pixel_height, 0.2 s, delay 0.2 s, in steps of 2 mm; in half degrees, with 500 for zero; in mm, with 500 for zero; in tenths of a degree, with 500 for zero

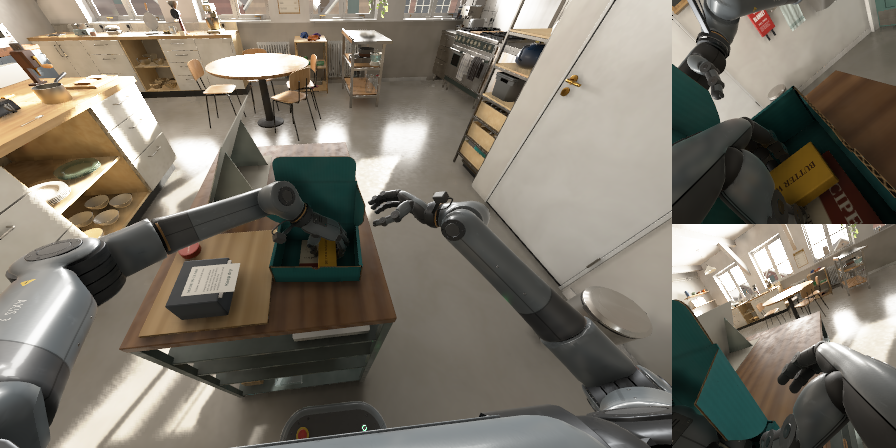R 111 427 450, -88 47 -1, -1 1 100, 56, tips 16 10 124, 27 83 125, 6 84 124, -16 83 121. L -22 526 387, 3 100 -1, -100 3 -3, 47, tips 16 -12 124, 26 -75 125, 6 -75 124, -15 -76 121. Base. Camera 1415, 0 72 69, 100 0 0

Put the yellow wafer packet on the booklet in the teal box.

R375212494500500500499t500500500i500501500m500500500r500500500 L327251444500500500506t500503500i500497500m500498500r500496500 B500500500
